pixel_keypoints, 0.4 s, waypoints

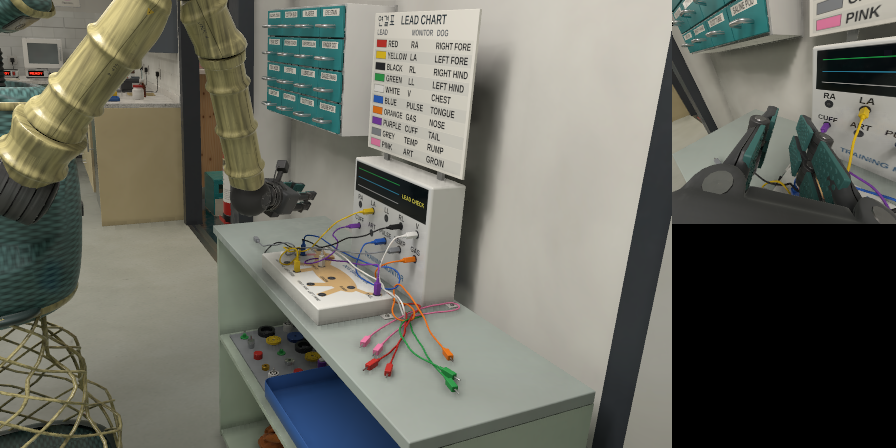R -85 -68 1511, 42 -4 90, 77 54 -34, 27. Base. Camera 1328, 4 -96 -29

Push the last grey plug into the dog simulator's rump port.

R424454569432453567450461570 B500500500
